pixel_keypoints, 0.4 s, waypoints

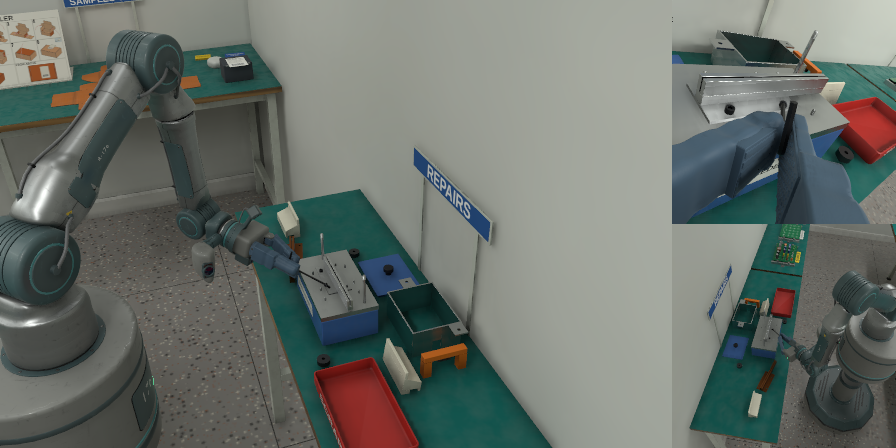R -87 93 1351, 86 43 -26, -44 38 -81, 3. Base. Camera 898, -3 -85 -53

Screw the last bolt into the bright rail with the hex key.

R418500473463552487460557491
